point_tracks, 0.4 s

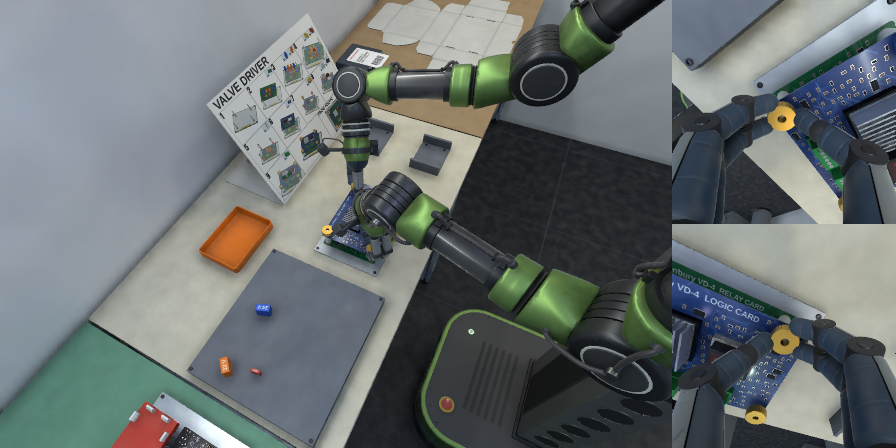R 48 -96 951, 4 57 82, -5 -82 58, 13, tips 0 -17 145, 12 13 146, -12 13 146. L 77 48 846, 6 60 80, -41 -72 57, 14, tips 0 16 145, 12 -14 146, -12 -16 146. Base. Camera 766, -5 -58 -81
0: (355.4, 146.4, 0.853)
1: (355.7, 188.3, 0.942)
2: (354.6, 177.8, 0.961)
3: (0.000, -0.017, 0.145)
4: (0.012, 0.013, 0.146)
5: (-0.012, 0.013, 0.146)
10: (371.4, 210.6, 0.750)
11: (367.2, 239.6, 0.856)
12: (374.5, 251.4, 0.836)
13: (0.000, 0.016, 0.145)
14: (0.012, -0.014, 0.146)
15: (-0.012, -0.016, 0.146)
base: (0.000, 0.000, 0.000)

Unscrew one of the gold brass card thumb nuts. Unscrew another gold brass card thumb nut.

0: (355.2, 145.8, 0.853)
1: (356.9, 185.9, 0.944)
2: (354.6, 179.9, 0.956)
3: (0.000, 0.000, 0.138)
4: (0.012, 0.002, 0.142)
5: (-0.012, 0.004, 0.142)
10: (372.2, 210.6, 0.748)
11: (367.6, 241.6, 0.851)
12: (373.5, 247.8, 0.841)
13: (0.000, -0.002, 0.137)
14: (0.012, -0.003, 0.142)
15: (-0.012, -0.002, 0.141)
